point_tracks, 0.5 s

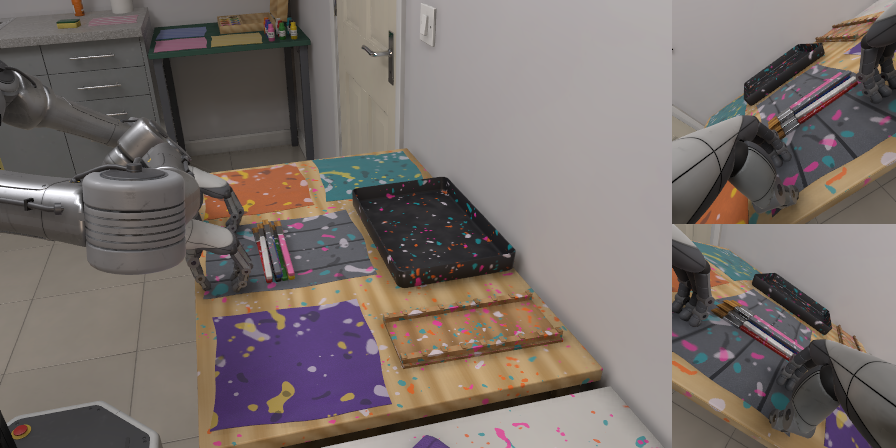R -212 103 1075, 3 84 54, 97 -15 17, 35, tips 14 25 134, 25 76 136, 6 76 135, -12 77 131. L -251 13 1236, 5 89 45, -98 14 -17, 35, tips 14 -25 134, 25 -76 135, 6 -76 135, -11 -76 131. Base. Camera 1427, -4 -87 -49
0: (210.0, 224.1, 1.010)
1: (204.3, 281.5, 1.070)
2: (234.5, 276.6, 1.079)
3: (0.014, 0.025, 0.134)
4: (0.025, 0.076, 0.136)
5: (0.006, 0.076, 0.135)
6: (-0.012, 0.077, 0.131)
10: (207.7, 176.7, 1.181)
11: (203.0, 231.1, 1.231)
12: (229.2, 227.4, 1.240)
13: (0.014, -0.025, 0.134)
14: (0.025, -0.076, 0.135)
15: (0.006, -0.076, 0.135)
16: (-0.011, -0.076, 0.131)
base: (0.000, 0.000, 0.000)

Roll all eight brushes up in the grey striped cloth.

0: (212.6, 225.3, 1.011)
1: (216.3, 280.9, 1.074)
2: (227.2, 279.2, 1.078)
3: (0.017, 0.054, 0.126)
4: (0.024, 0.059, 0.131)
5: (0.007, 0.066, 0.133)
6: (-0.012, 0.068, 0.131)
10: (209.6, 177.5, 1.184)
11: (213.1, 230.6, 1.236)
12: (222.6, 229.3, 1.240)
13: (0.018, -0.054, 0.126)
14: (0.023, -0.059, 0.131)
15: (0.006, -0.067, 0.133)
16: (-0.011, -0.069, 0.131)
